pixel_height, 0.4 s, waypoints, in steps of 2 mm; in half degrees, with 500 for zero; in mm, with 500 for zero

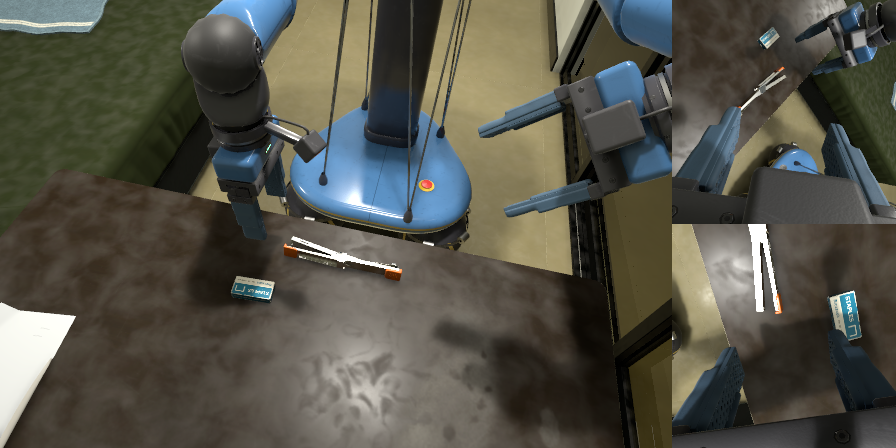R -85 497 399, 10 99 -8, -26 -5 -96, 70. L 172 327 317, -74 66 15, -30 -52 80, 70. Camera 1335, 2 80 60, 100 -2 0

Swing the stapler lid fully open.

done
